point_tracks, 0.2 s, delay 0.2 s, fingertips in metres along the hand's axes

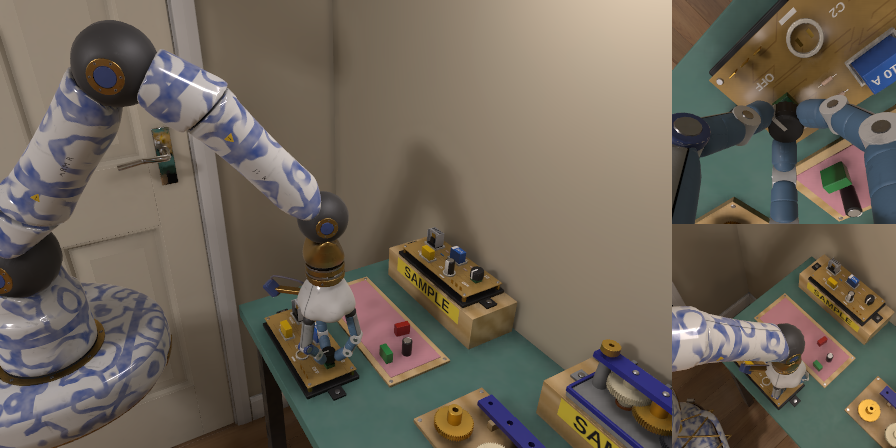R -13 211 862, 3 88 48, 70 -36 62, 18, tips 0 -16 146, 16 9 146, -15 9 146. Base. Camera 658, -2 -87 -49
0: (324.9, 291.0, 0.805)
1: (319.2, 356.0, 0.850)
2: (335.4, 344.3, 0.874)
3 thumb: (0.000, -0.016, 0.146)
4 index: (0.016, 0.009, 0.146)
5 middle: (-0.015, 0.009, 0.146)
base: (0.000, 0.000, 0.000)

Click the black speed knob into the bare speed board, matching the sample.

0: (324.8, 292.8, 0.808)
1: (322.4, 355.1, 0.858)
2: (332.0, 348.1, 0.872)
3 thumb: (0.000, 0.002, 0.138)
4 index: (-0.004, -0.003, 0.133)
5 middle: (0.006, -0.004, 0.133)
